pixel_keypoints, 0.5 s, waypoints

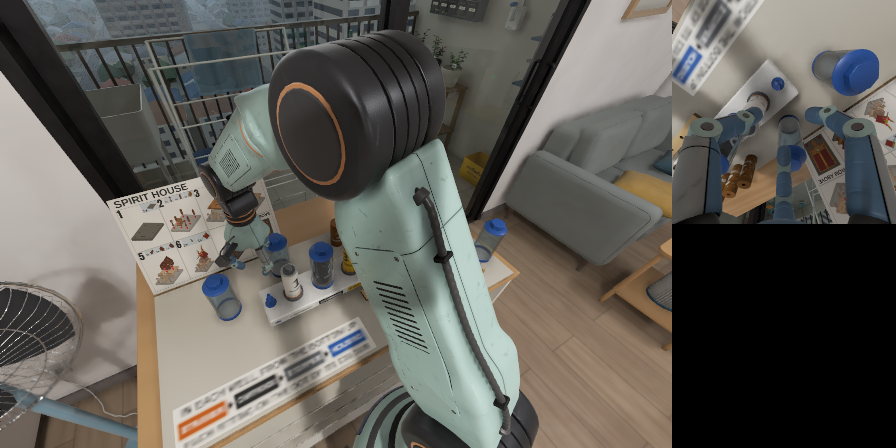R -193 91 667, 0 70 71, -70 -51 50, 56, tips 0 -36 147, 31 18 147, -31 18 147. Base. Camera 749, 0 -70 -71

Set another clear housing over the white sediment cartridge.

R354519496383577509362561484i500500500m500500500 B500500500
